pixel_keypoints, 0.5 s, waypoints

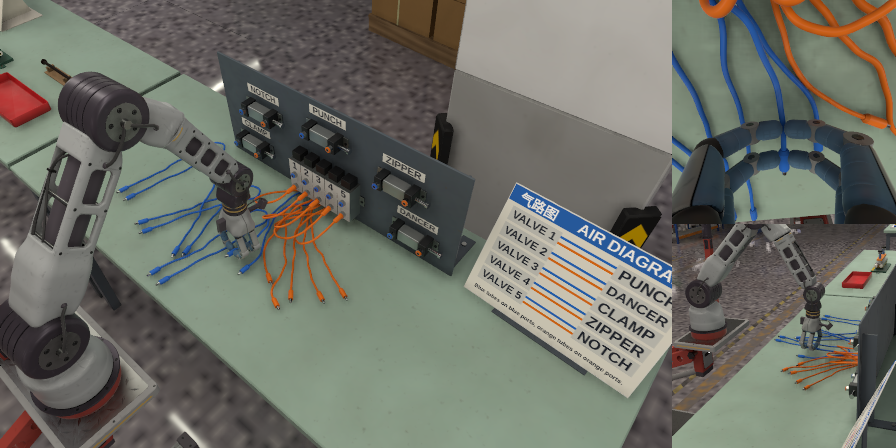R -253 68 1375, -5 71 70, 67 55 -51, 1, tips 18 -9 129, 18 8 129, -18 11 130, -18 -12 130. Base. Camera 1089, -2 -67 -74

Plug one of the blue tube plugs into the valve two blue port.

R399484494402531493405535496t500508496i500488493m500485492r500516491 B500500500
